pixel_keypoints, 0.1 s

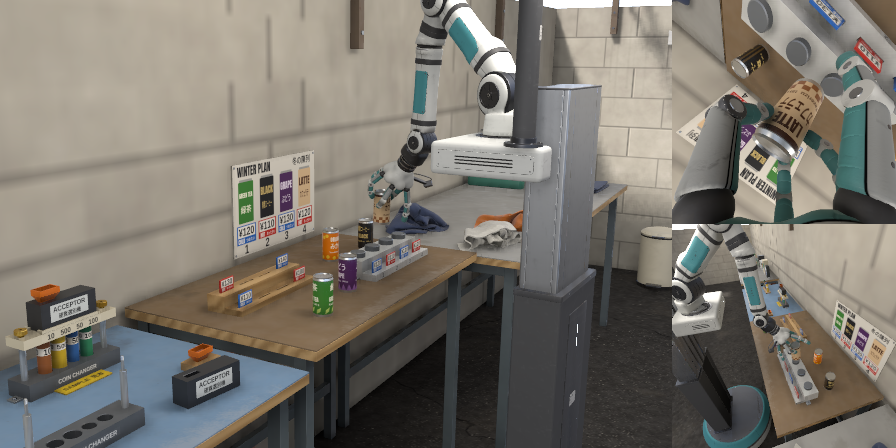R 146 -80 2411, -42 64 64, -76 14 -64, 49, tips 0 -33 146, 90 -29 145, 20 26 146, -19 26 145, -90 -29 145. Base. Camera 656, 0 -98 -21

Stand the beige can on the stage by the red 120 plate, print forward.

R568419522559455520546458526t500513495i500500500m495491496r503491497l500500500
